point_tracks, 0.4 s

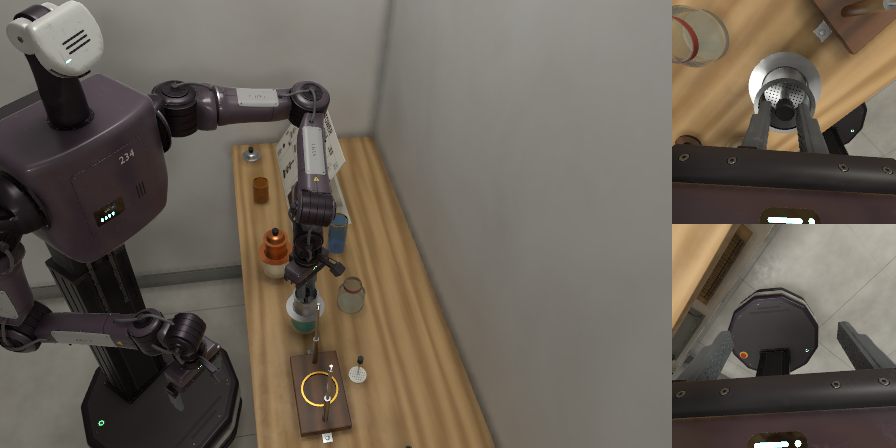R -309 360 1171, -7 69 72, -55 58 -61, 110. L -75 164 1308, -6 69 72, -64 53 -56, 26. Base. Camera 1211, 6 -69 -72
0: (190.3, 355.8, 1.085)
1: (217.2, 361.6, 1.211)
2: (176.3, 405.8, 1.132)
10: (306.2, 257.4, 1.222)
11: (298.9, 293.9, 1.295)
12: (311.2, 282.9, 1.321)
base: (0.000, 0.000, 0.000)

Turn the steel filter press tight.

0: (190.2, 355.7, 1.085)
1: (217.2, 361.6, 1.211)
2: (176.3, 405.8, 1.132)
10: (306.2, 257.8, 1.222)
11: (302.4, 291.0, 1.303)
12: (307.7, 286.3, 1.314)
base: (0.000, 0.000, -0.001)
